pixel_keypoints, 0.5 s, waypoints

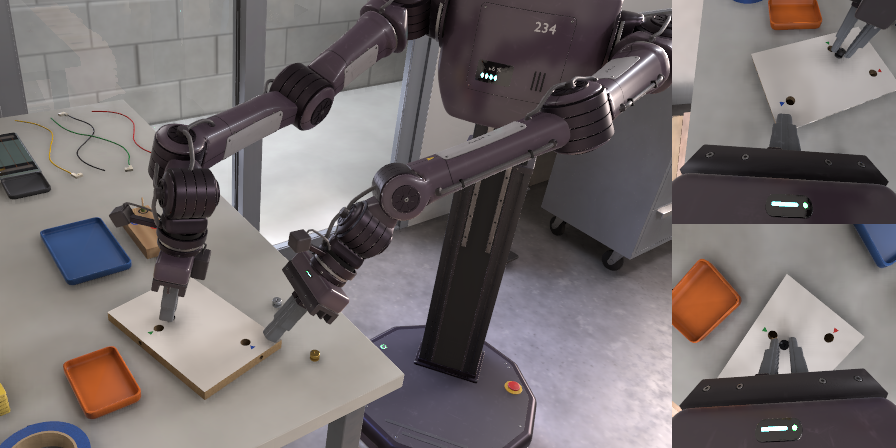R -254 128 997, -26 82 51, -1 -54 84, 14. L -94 163 988, -65 74 14, -42 -52 75, 0. Camera 1554, 9 -84 -53

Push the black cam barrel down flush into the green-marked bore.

R344532500330642494336611507 L489575502435656503440669503
